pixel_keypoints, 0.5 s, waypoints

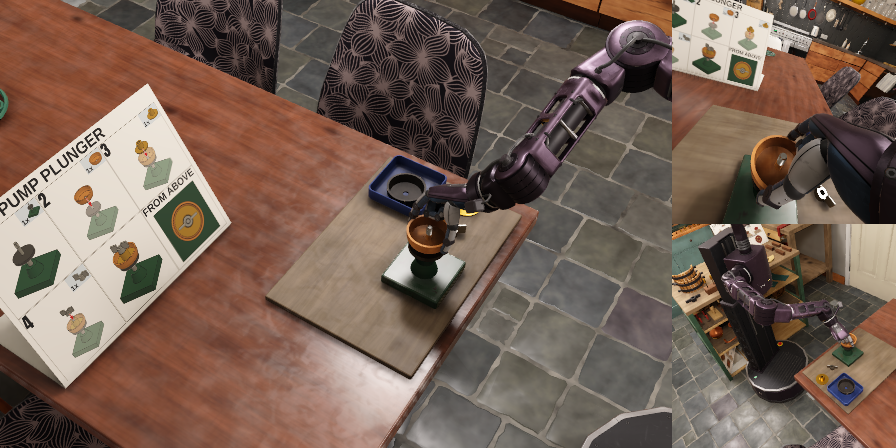R 153 14 1354, -31 79 52, -61 -59 52, 46, tips 13 -1 105, 12 78 106, 5 38 53, -8 35 47, -18 35 43. Base. Camera 1892, 1 -67 -75

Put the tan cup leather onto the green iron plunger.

R618429506600531508580504502t501526499i501476499m500500500r500499501l500500500 B500500500
